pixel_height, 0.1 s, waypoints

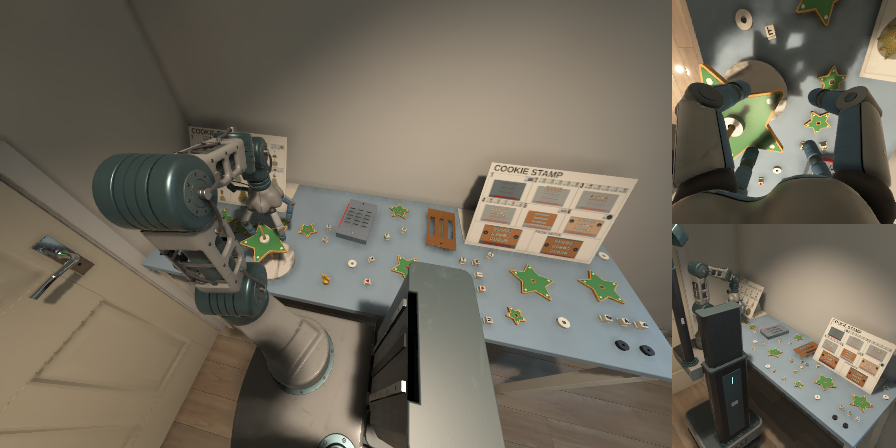R -207 562 479, 0 100 0, 83 0 56, 105, tips 0 -69 157, 55 0 158, 0 55 158, -70 0 157. Base. Head -78 50. Camera 703, 0 77 64, 100 0 0

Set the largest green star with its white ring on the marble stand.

R274227113500501500485t499509501i500500500m500500500r516501500 B500500500
